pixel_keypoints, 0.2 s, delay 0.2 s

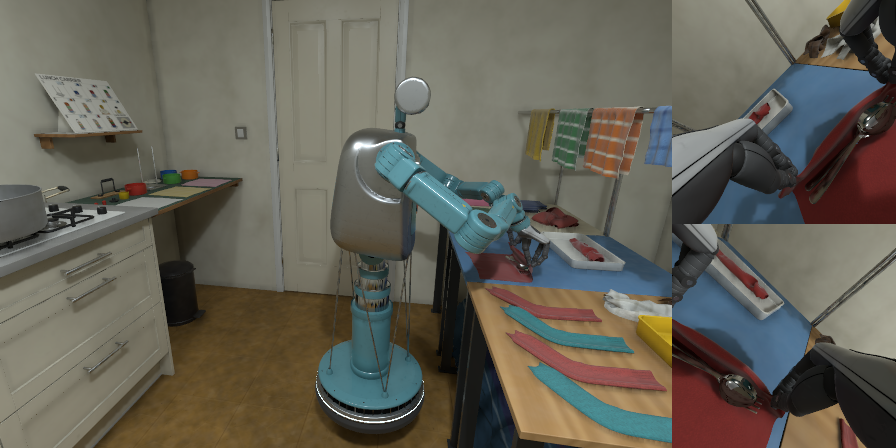R 663 129 1237, 0 96 29, 98 5 -19, 0, tips 14 40 125, 18 50 125, 4 48 125. L 693 73 1414, 0 96 29, -98 -5 19, 0, tips 11 -39 125, 20 -44 123, 3 -48 126. Base. Camera 1322, 0 -96 -29

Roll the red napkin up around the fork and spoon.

R693507502685557502692557502t503521492i502487494m501493496 L675485504667529505676530504t506479492i499509496m502508496 B500500500
